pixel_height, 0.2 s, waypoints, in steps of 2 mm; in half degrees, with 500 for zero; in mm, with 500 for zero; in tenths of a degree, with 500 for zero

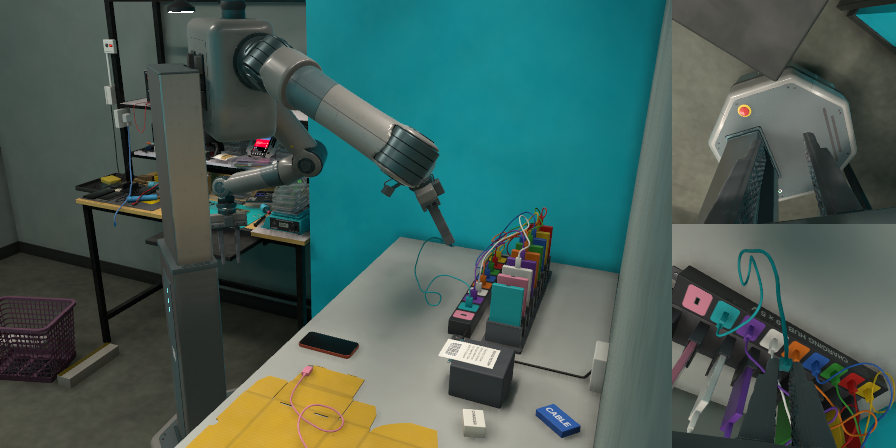R 292 597 1513, 46 89 1, 1 -1 100, 12. L -369 869 1995, 6 97 -23, 97 0 26, 40. Base. Camera 1605, 0 35 94, 100 0 0

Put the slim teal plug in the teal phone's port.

R444230521503542520488 L230259368500501499500 B500500500
